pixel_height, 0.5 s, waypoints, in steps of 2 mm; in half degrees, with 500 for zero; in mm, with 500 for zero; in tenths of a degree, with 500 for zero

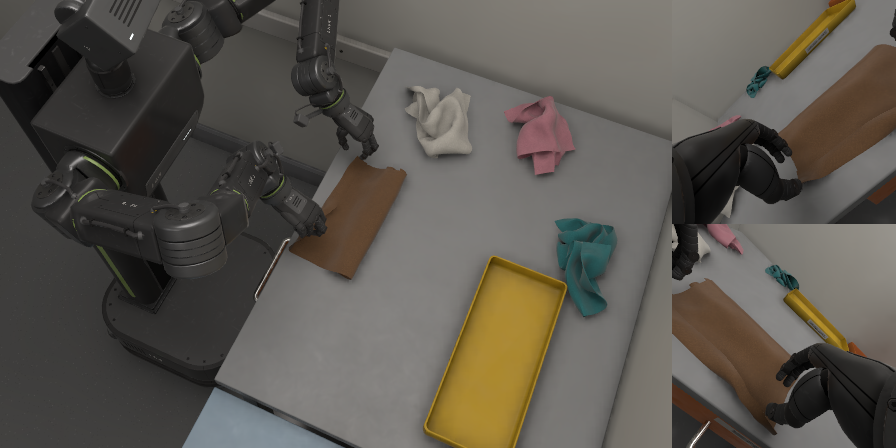R -68 1258 666, 0 100 0, 90 0 -43, 29, tips 13 19 104, 20 60 105, 5 60 105, -8 33 56, -18 33 50. L 31 1258 846, 0 100 0, -90 0 43, 29, tips 12 -19 104, 20 -60 105, 5 -60 105, -9 -34 55, -18 -33 50. Base. Camera 2172, -1 88 47, 100 1 0

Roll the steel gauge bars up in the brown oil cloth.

R315221457500500500534t500481500i500520500m500519500r500500500l500500499 L363142462500500500501t500501500i500500500m500500500r500499500l501500500 B500500500
